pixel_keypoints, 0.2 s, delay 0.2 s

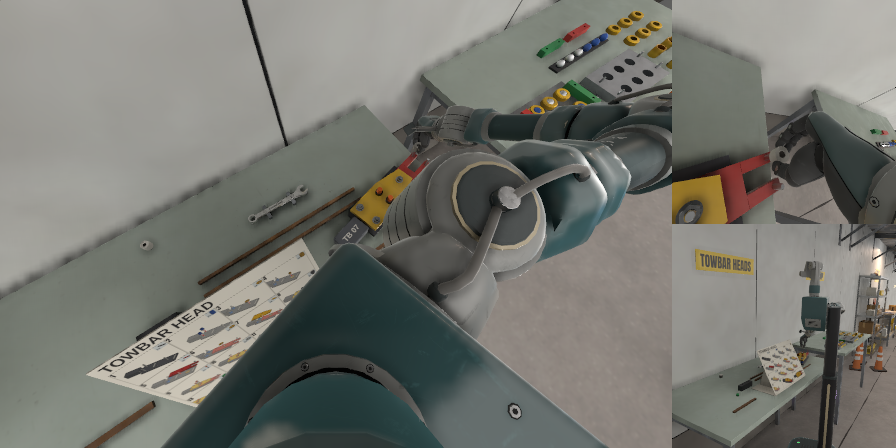R 266 -253 776, 2 36 93, -3 -93 36, 17, tips 15 30 124, 23 62 125, 7 61 125, -11 43 56, -22 42 51. Base. Head -49 69. Camera 728, 0 -36 -93

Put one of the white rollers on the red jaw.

R594340509581386512580379505t502522493i498487495m500490495r500500500l501500500 B500500500 E500500
